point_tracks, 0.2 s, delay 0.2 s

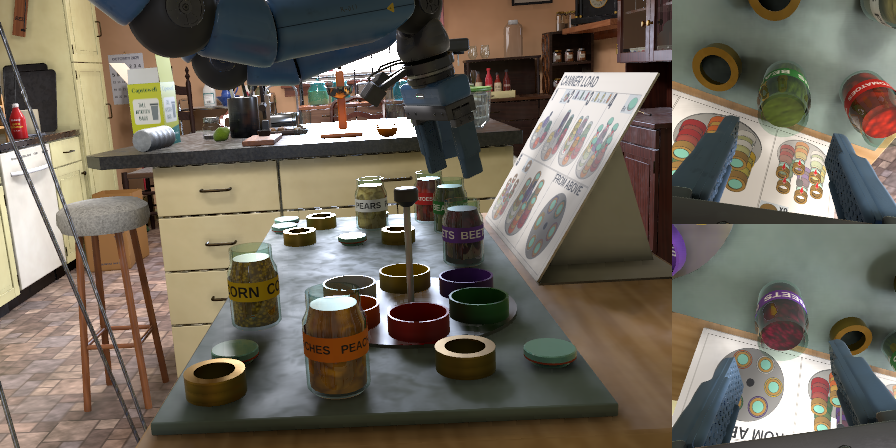R 163 -83 995, 28 91 31, -48 -15 87, 69. L 181 -127 1198, 23 95 22, -15 -19 97, 69. Base. Camera 290, -7 -98 -20
0: (431.4, 80.4, 0.958)
1: (472.8, 166.3, 0.957)
2: (433.1, 161.4, 1.034)
10: (429.0, 75.9, 1.171)
11: (435.3, 144.8, 1.241)
12: (451.2, 149.5, 1.155)
base: (0.000, 0.000, 0.000)

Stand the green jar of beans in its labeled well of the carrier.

0: (433.6, 90.0, 0.962)
1: (474.8, 175.6, 0.961)
2: (435.2, 170.1, 1.038)
10: (430.3, 84.6, 1.174)
11: (436.6, 152.9, 1.243)
12: (452.5, 158.1, 1.157)
